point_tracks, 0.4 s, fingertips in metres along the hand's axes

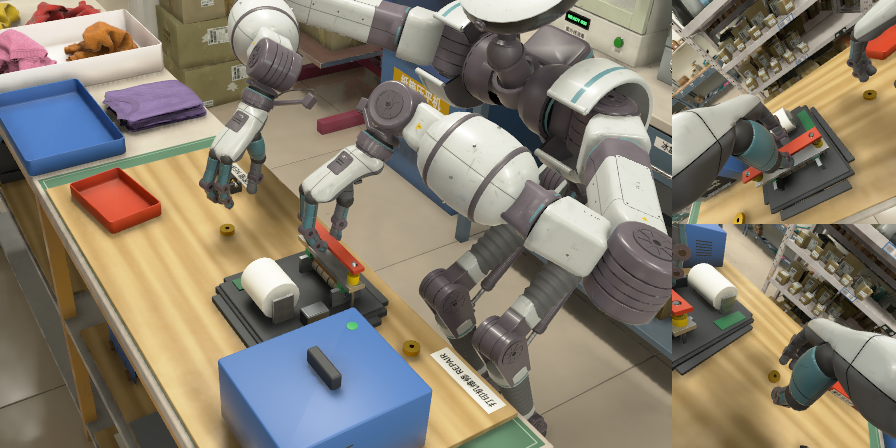R -188 -62 1585, -3 82 57, -70 39 -60, 44, tips 22 26 153, 30 90 154, 6 90 154. L -16 16 1422, -3 82 58, 86 -27 44, 15, tips 22 -41 155, 30 -77 156, 4 -77 156. Base. Camera 1815, 3 -82 -57
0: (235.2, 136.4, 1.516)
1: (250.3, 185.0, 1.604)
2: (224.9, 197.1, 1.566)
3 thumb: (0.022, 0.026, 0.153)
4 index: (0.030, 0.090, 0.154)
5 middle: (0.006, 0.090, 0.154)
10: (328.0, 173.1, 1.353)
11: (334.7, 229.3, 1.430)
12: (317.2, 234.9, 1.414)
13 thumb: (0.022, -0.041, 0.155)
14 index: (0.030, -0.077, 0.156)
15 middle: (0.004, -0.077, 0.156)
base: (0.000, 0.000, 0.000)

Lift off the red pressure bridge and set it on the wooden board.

0: (235.1, 136.4, 1.516)
1: (250.2, 184.9, 1.604)
2: (224.7, 197.2, 1.566)
3 thumb: (0.021, 0.025, 0.153)
10: (327.6, 163.2, 1.342)
11: (331.5, 221.5, 1.416)
12: (321.2, 224.8, 1.407)
13 thumb: (0.024, -0.079, 0.141)
14 index: (0.030, -0.059, 0.151)
15 middle: (0.006, -0.059, 0.149)
